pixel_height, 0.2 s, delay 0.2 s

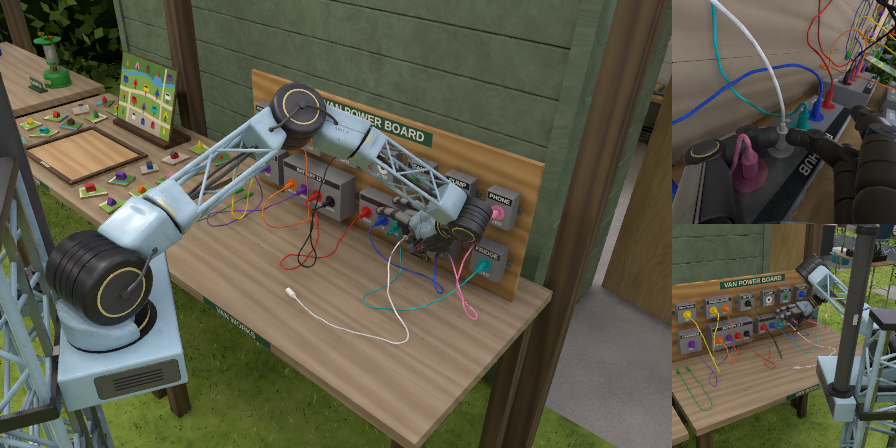R 199 876 1297, -41 61 67, -50 -77 39, 6, tips 0 -18 158, 30 95 176, 0 11 160, -30 94 176. Base. Camera 985, 0 54 84, 100 -1 0

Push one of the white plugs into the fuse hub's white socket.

R406234109500500500511t500497500i500527483m500509499r500527484 B500500500
